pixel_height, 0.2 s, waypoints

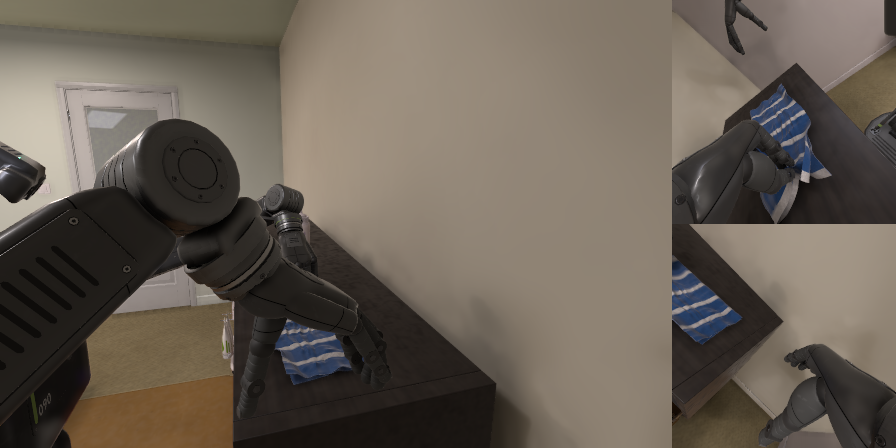R -26 215 291, 0 100 0, 88 0 47, 96, tips 15 -12 123, 21 106 124, 4 106 125, -12 107 121, -28 103 103. L -100 304 707, 0 100 0, -35 0 94, 0, tips 14 -35 125, 21 -48 125, 5 -49 125, -13 -47 122, -28 -49 109. Camera 346, 0 20 98, 100 0 0

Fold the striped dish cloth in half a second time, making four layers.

R308382131t501500500i500499500m500500500r500500500l500502500 L292290056t502484495i499505498m500502499r500500500l500499500
